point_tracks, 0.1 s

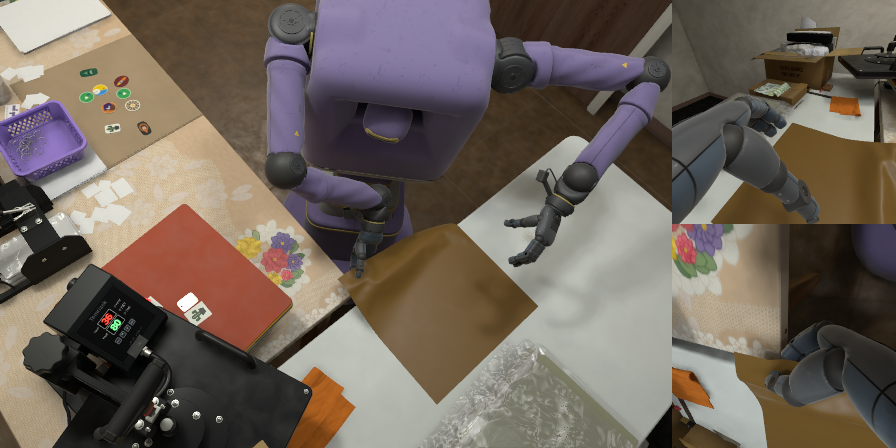R 63 130 1349, -4 92 -40, -21 38 90, 0, tips 24 35 105, 26 48 106, 7 48 106. L 411 41 1217, -70 38 61, 1 -85 53, 83, tips 17 11 104, 26 -92 106, 7 -92 106. Camera 1279, 11 -46 -88
0: (360.1, 230.3, 1.397)
1: (360.4, 272.1, 1.340)
2: (358.4, 274.4, 1.358)
3: (0.024, 0.035, 0.105)
4: (0.026, 0.048, 0.106)
5: (0.007, 0.048, 0.106)
10: (561.2, 221.1, 1.144)
11: (507.9, 221.9, 1.244)
12: (515.5, 260.0, 1.190)
13: (0.017, 0.011, 0.104)
14: (0.026, -0.092, 0.106)
15: (0.007, -0.092, 0.106)

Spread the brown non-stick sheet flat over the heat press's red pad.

0: (358.9, 228.8, 1.368)
1: (359.1, 271.2, 1.310)
2: (356.5, 273.6, 1.328)
3: (0.024, 0.037, 0.104)
4: (0.026, 0.045, 0.105)
5: (0.007, 0.045, 0.105)
10: (561.1, 221.1, 1.144)
11: (507.8, 221.9, 1.244)
12: (515.4, 260.1, 1.190)
14: (0.026, -0.092, 0.107)
15: (0.007, -0.092, 0.107)
